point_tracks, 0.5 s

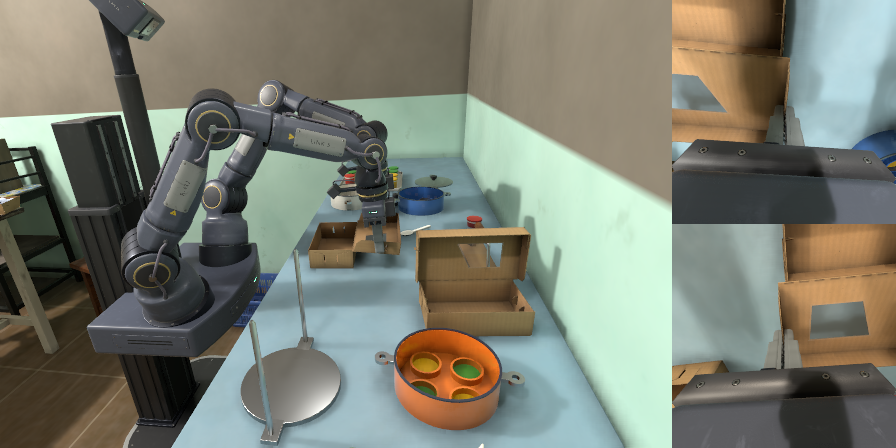R 101 52 900, 16 92 37, 12 -38 92, 1. L 125 -23 1079, 15 92 36, 12 -38 92, 1. Base. Camera 457, -6 -92 -38
0: (372.3, 196.7, 0.856)
1: (378.5, 247.4, 0.890)
2: (378.7, 243.3, 0.909)
10: (374.8, 173.2, 1.035)
11: (379.8, 213.4, 1.088)
12: (379.8, 216.2, 1.069)
base: (0.000, 0.000, 0.000)

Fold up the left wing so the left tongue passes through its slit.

0: (372.5, 204.7, 0.864)
1: (379.0, 256.3, 0.890)
2: (379.2, 248.9, 0.925)
10: (374.7, 180.1, 1.042)
11: (380.2, 218.5, 1.104)
12: (380.0, 223.7, 1.068)
